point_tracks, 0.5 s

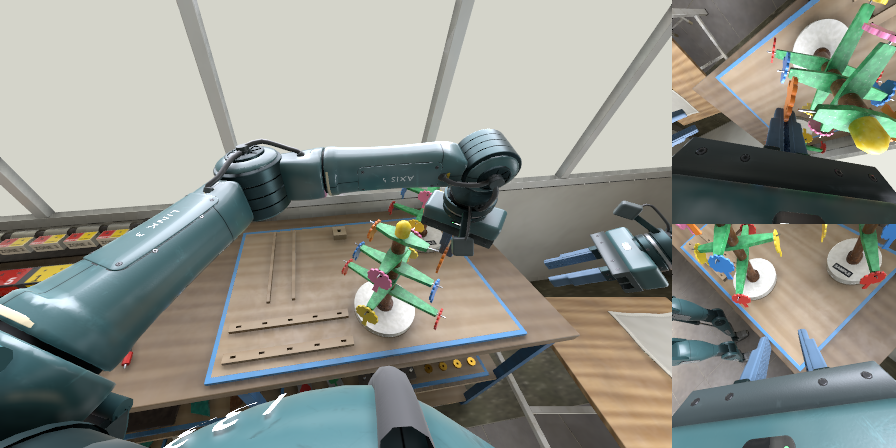R 457 99 466, -58 41 70, 44 -57 69, 40. L 222 48 446, 16 62 77, -80 -38 47, 4. Base. Camera 617, 0 -77 -64
0: (644.4, 252.7, 0.381)
1: (558.2, 281.6, 0.445)
2: (551.5, 261.0, 0.486)
10: (463.6, 206.9, 0.354)
11: (440.7, 244.8, 0.452)
12: (452.9, 249.9, 0.441)
base: (0.000, 0.000, 0.000)

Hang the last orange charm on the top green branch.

0: (644.4, 252.6, 0.381)
1: (558.2, 281.5, 0.445)
2: (551.4, 261.0, 0.486)
10: (448.3, 203.6, 0.367)
11: (430.0, 241.1, 0.464)
12: (440.0, 245.4, 0.455)
